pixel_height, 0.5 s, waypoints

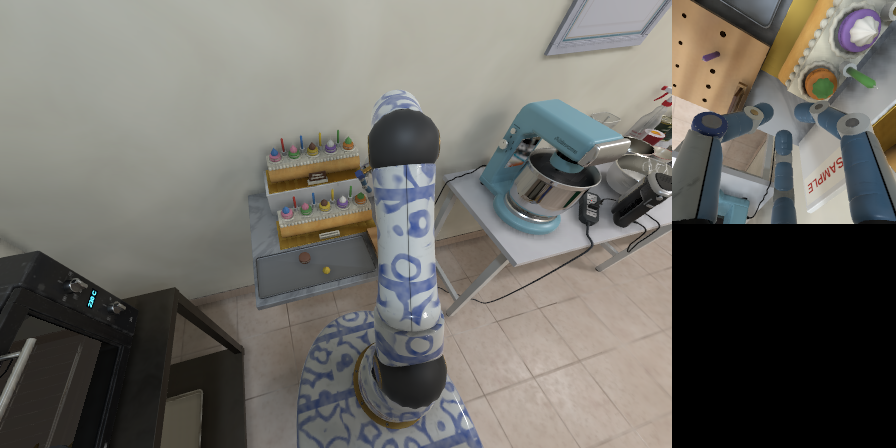R 129 567 598, 0 100 -1, -24 1 97, 24, tips 0 -20 147, 17 10 147, -17 10 147. Base. Head -14 51. Camera 723, 0 78 63, 100 0 0

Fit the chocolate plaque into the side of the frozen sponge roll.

R401210093500500500501t500501500i499499500m501500500 E501500
